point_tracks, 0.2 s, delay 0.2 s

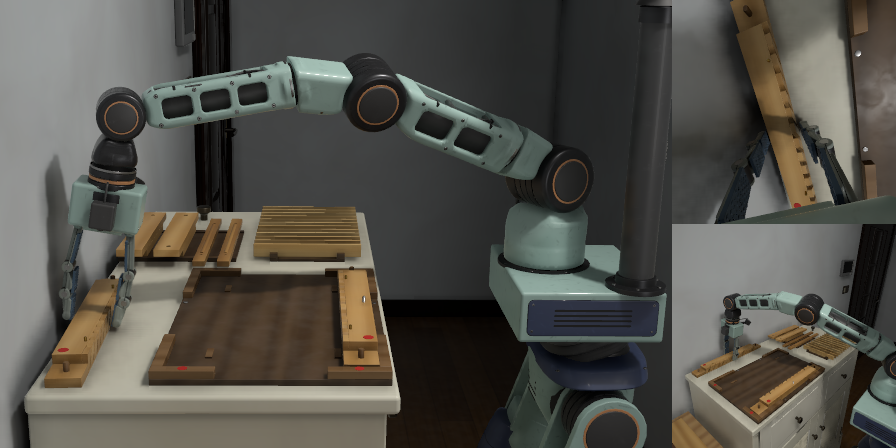R -344 118 1348, -19 95 24, 98 17 11, 55. Base. Camera 480, 1 -97 -25
0: (104.3, 225.5, 1.320)
1: (66.6, 301.6, 1.344)
2: (119.9, 309.9, 1.352)
base: (0.000, 0.000, 0.000)

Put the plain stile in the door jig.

0: (103.8, 225.5, 1.319)
1: (74.2, 303.0, 1.345)
2: (111.2, 308.8, 1.350)
